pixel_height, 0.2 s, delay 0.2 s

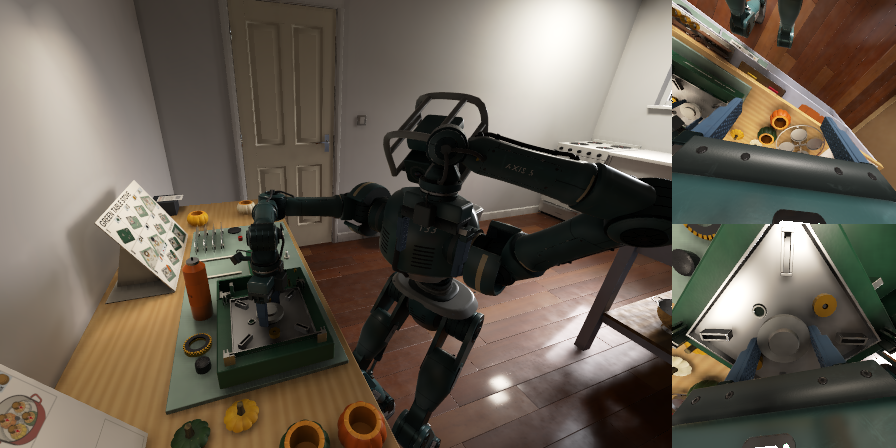R -153 518 595, 1 100 -1, 18 1 98, 66. L 181 291 498, 0 100 0, 67 0 -74, 110. Base. Camera 618, 1 42 91, 100 -2 0

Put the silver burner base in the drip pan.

R269311100500500500515 L426255327
